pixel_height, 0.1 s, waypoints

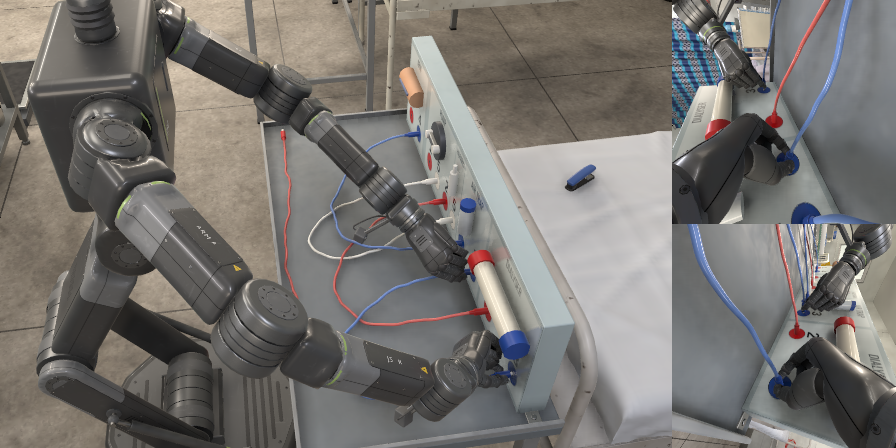R 264 1008 687, 76 64 9, -11 -1 99, 1, tips 14 35 124, 17 57 126, 7 45 63, -10 43 56, -22 41 51. L 229 1007 923, 74 66 13, -16 0 99, 1, tips 14 -35 124, 17 -57 125, 6 -45 63, -11 -43 56, -22 -42 51. Base. Camera 1064, -1 69 72, 100 1 0

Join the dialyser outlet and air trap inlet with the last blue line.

R498373054500500500499t500499500i500500500m500500500r500499500l501500501 L459271052500500500501t500501500i500500500m500500501r500500500l500500501 B500500500
